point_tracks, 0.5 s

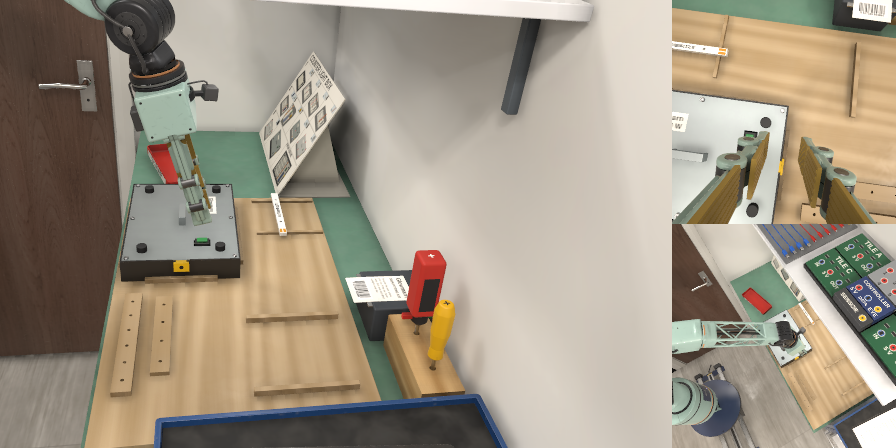R -251 -35 1147, 15 82 55, 19 52 -83, 40. Base. Camera 739, 10 -86 -49
0: (180.1, 146.0, 1.081)
1: (198.4, 196.3, 1.172)
2: (198.7, 212.4, 1.122)
base: (0.000, 0.000, 0.000)

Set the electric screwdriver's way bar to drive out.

0: (207.9, 173.2, 0.989)
1: (231.1, 225.0, 1.079)
2: (232.9, 243.3, 1.029)
